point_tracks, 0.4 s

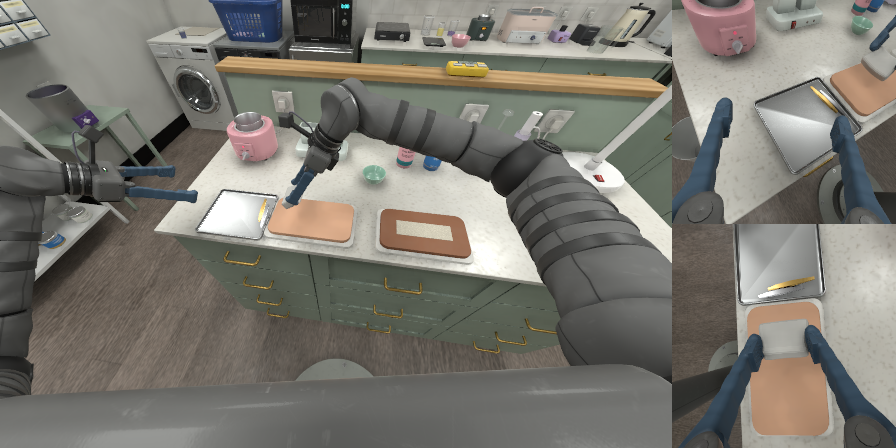R -107 -90 597, -51 53 68, 8 -76 64, 53. L -405 -106 583, 57 -10 81, 71 55 -43, 124. Camera 530, 0 -62 -79
0: (314.9, 156.3, 0.515)
1: (292.1, 198.6, 0.574)
2: (297.5, 180.3, 0.621)
10: (116.4, 179.8, 0.486)
11: (191.3, 196.2, 0.552)
12: (168.6, 170.0, 0.615)

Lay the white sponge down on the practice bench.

0: (356.0, 166.3, 0.507)
1: (323.4, 202.0, 0.571)
2: (331.5, 184.1, 0.616)
10: (116.3, 179.8, 0.486)
11: (191.3, 196.2, 0.552)
12: (168.5, 170.0, 0.614)
